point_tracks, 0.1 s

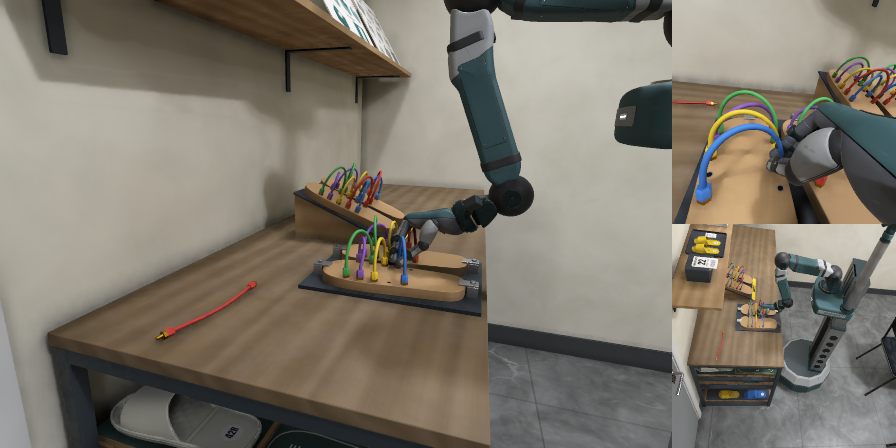R 125 69 792, -55 83 -1, -61 -40 69, 0, tips 19 39 124, 22 53 126, 5 56 124. Base. Camera 307, 1 -97 -25
0: (431.7, 207.6, 0.792)
1: (401.9, 260.4, 0.785)
2: (394.7, 255.7, 0.799)
3: (0.019, 0.039, 0.124)
4: (0.022, 0.053, 0.126)
5: (0.005, 0.056, 0.124)
base: (0.000, 0.000, 0.000)

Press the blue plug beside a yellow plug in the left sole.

0: (432.9, 207.5, 0.793)
1: (403.3, 260.3, 0.785)
2: (396.0, 255.7, 0.799)
3: (0.018, 0.064, 0.112)
4: (0.020, 0.037, 0.119)
5: (0.005, 0.043, 0.119)
base: (0.000, 0.000, 0.001)
